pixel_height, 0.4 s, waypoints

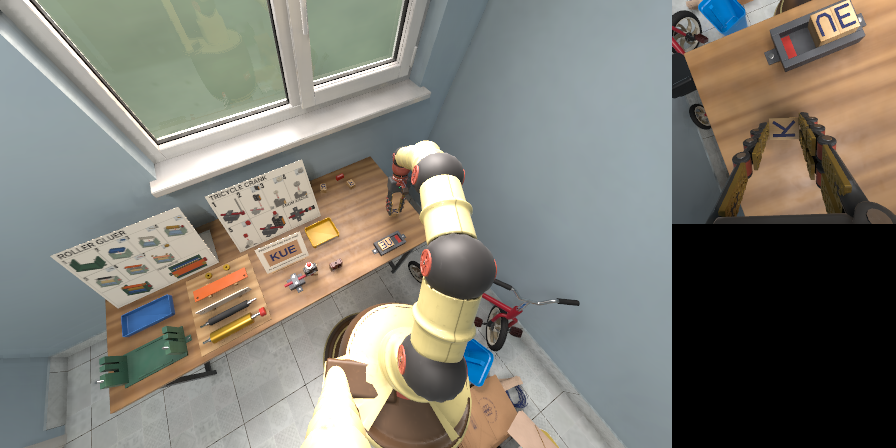R 289 931 593, 6 96 -28, -99 2 -16, 43. Base. Camera 988, 0 88 48, 100 0 0

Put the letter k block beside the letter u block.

R397212102517545501490 B500500500
